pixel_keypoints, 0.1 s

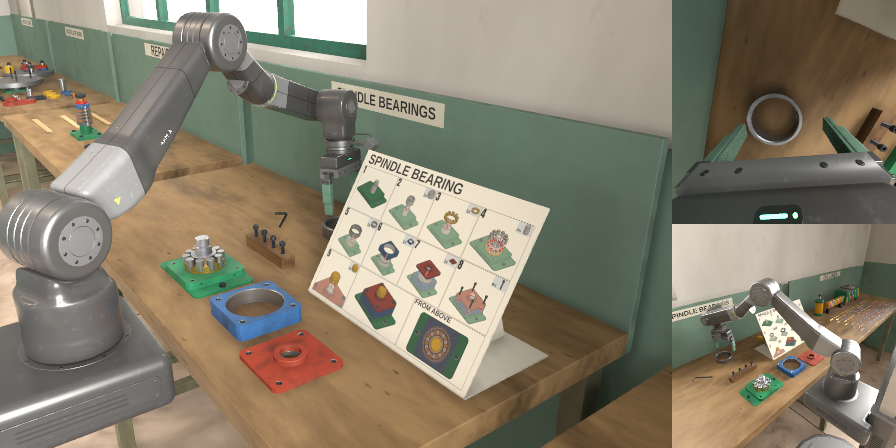R 16 -49 1461, 5 95 31, -52 29 -80, 110. Base. Camera 576, -2 -93 -37

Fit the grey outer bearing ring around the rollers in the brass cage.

R505400510519462513492485515 B500500500
